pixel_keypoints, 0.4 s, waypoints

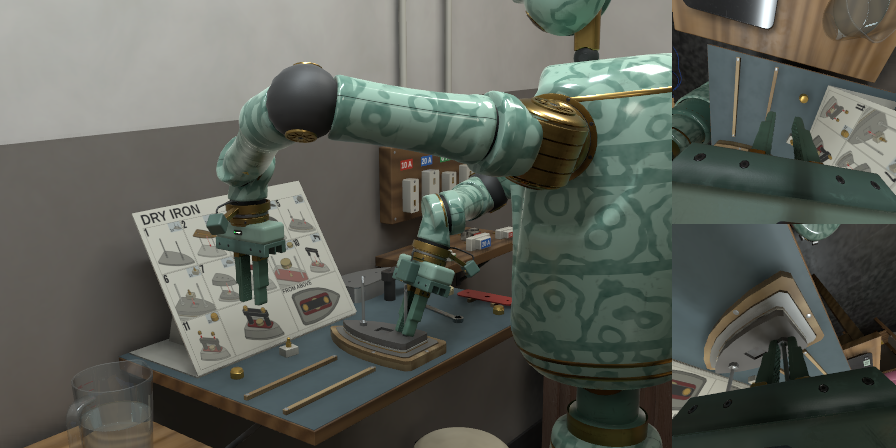R 123 181 1422, -31 95 0, 48 16 -86, 12. L -132 113 1293, 3 98 21, -76 -11 64, 24. Base. Camera 525, -3 -98 -21

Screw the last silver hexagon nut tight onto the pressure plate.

R593565472570651499566657502 L413494500407600500426608500 B500500500
